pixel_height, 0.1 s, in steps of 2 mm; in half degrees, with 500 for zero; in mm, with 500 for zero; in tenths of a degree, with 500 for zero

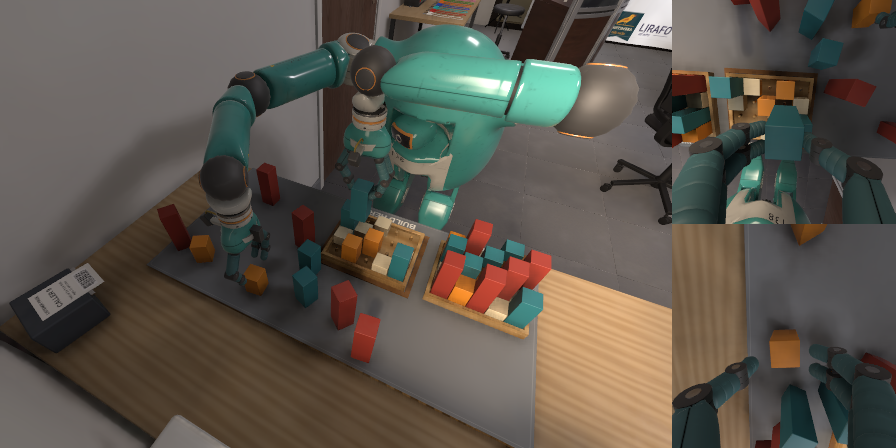R -170 548 385, 0 100 -1, 32 1 95, 54, tips 0 -36 145, 12 35 147, -12 35 147. L 66 426 504, 1 100 -1, -91 2 42, 33, tips 0 25 145, 12 -25 146, -12 -25 146. Base. Camera 1406, 2 73 68, 100 -2 0

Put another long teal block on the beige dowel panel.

R250265429500500500501i500500500m500500500 L362188488500500500485t500484495i500512496m500512496 B500500500
